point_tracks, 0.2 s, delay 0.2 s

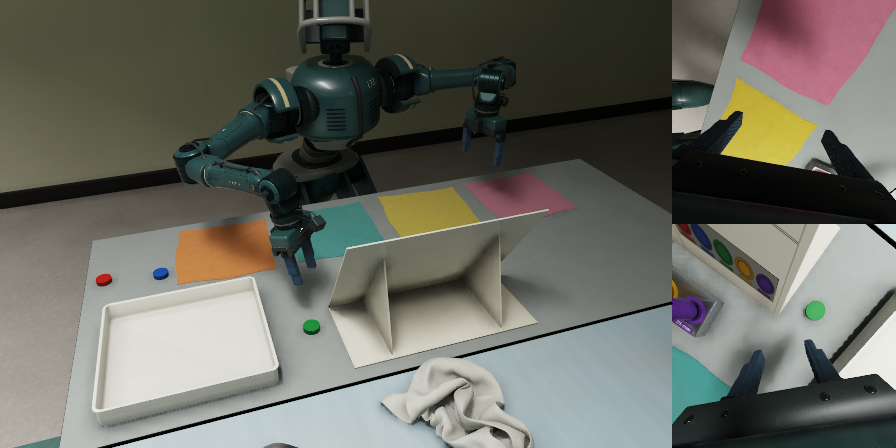R -70 104 1180, 23 87 44, -41 49 -77, 56. L 411 -198 1508, 2 85 53, 52 44 -73, 110. Base. Camera 807, -2 -85 -53
0: (288.8, 222.9, 1.127)
1: (310.8, 260.7, 1.209)
2: (295.2, 279.9, 1.151)
10: (485.4, 112.5, 1.444)
11: (497.1, 161.3, 1.461)
12: (464.0, 145.3, 1.555)
base: (0.000, 0.000, 0.000)

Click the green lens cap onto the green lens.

0: (284.0, 253.9, 1.089)
1: (308.1, 288.8, 1.173)
2: (297.2, 311.6, 1.111)
10: (485.4, 112.6, 1.444)
11: (497.0, 161.4, 1.460)
12: (464.0, 145.4, 1.555)
